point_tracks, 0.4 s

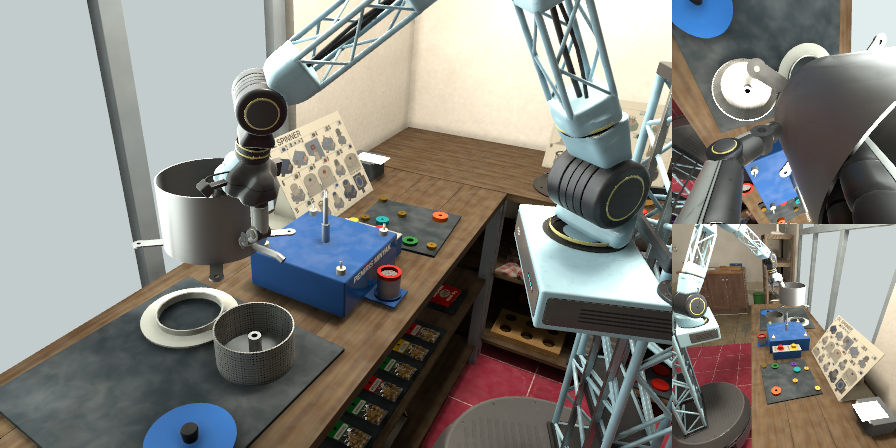R -179 18 1003, -21 76 61, -64 -58 50, 0, tips 0 -14 175, 30 12 178, 0 6 177, -30 11 178. Base. Camera 755, 1 -89 -46
0: (247.6, 181.1, 0.929)
1: (243.8, 235.4, 0.998)
2: (238.0, 229.2, 1.008)
3: (0.000, -0.014, 0.175)
4: (0.030, 0.012, 0.178)
5: (0.000, 0.006, 0.177)
6: (-0.030, 0.011, 0.178)
base: (0.000, 0.000, 0.000)

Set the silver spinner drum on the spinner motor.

0: (294.9, 149.1, 0.969)
1: (287.8, 202.6, 1.039)
2: (281.8, 196.8, 1.049)
3: (0.000, 0.011, 0.162)
4: (0.030, -0.002, 0.172)
5: (0.000, -0.003, 0.172)
6: (-0.030, -0.003, 0.172)
